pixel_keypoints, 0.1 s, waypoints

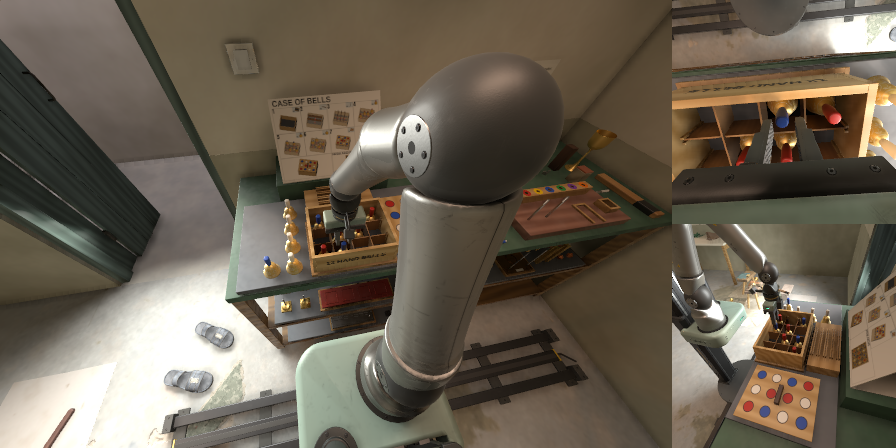R 23 49 691, 0 63 77, -98 14 -11, 26. Camera 703, 0 -63 -78

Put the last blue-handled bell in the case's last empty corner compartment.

R499475457506514463491518463
